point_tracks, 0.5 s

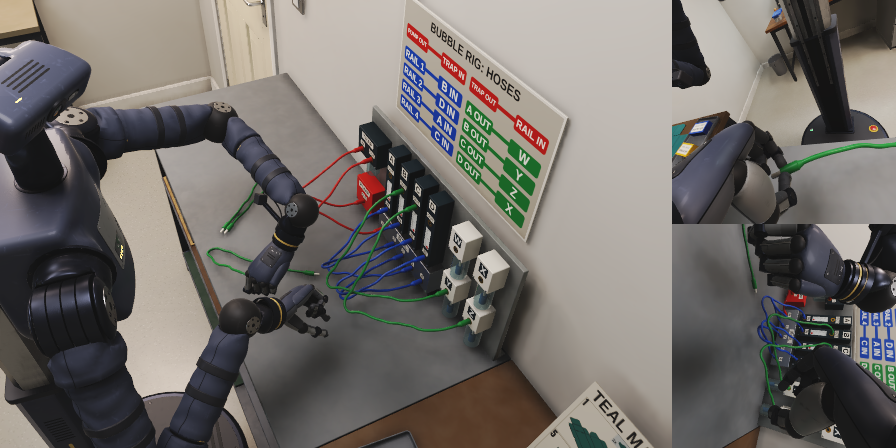R -26 202 1196, 73 53 44, 9 -71 70, 11, tips 16 28 125, 16 65 126, 7 44 74, -10 40 67, -22 39 60. L -171 145 1345, -12 63 77, 61 -56 55, 0, tips 18 -36 106, 19 -55 108, 7 -45 63, -10 -43 56, -22 -42 51. Base. Camera 1157, 0 -71 -71
0: (276.5, 294.7, 1.144)
1: (321.3, 329.1, 1.185)
2: (323.0, 316.5, 1.207)
3: (0.016, 0.028, 0.125)
4: (0.016, 0.065, 0.126)
5: (0.007, 0.044, 0.074)
6: (-0.010, 0.040, 0.067)
7: (-0.022, 0.039, 0.060)
10: (261.1, 255.7, 1.252)
11: (263.0, 283.8, 1.350)
12: (257.0, 289.3, 1.339)
13: (0.018, -0.036, 0.106)
14: (0.019, -0.055, 0.108)
15: (0.007, -0.045, 0.063)
16: (-0.010, -0.043, 0.056)
17: (-0.022, -0.042, 0.051)
base: (0.000, 0.000, 0.000)

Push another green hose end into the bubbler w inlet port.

0: (241.1, 303.6, 1.177)
1: (286.2, 335.9, 1.220)
2: (288.0, 323.5, 1.242)
3: (0.015, 0.029, 0.125)
4: (0.015, 0.065, 0.126)
5: (0.007, 0.044, 0.073)
7: (-0.021, 0.039, 0.060)
10: (260.8, 237.8, 1.260)
11: (261.3, 267.5, 1.357)
12: (256.3, 273.3, 1.344)
13: (0.020, -0.051, 0.098)
14: (0.022, -0.041, 0.099)
15: (0.007, -0.045, 0.062)
16: (-0.011, -0.043, 0.056)
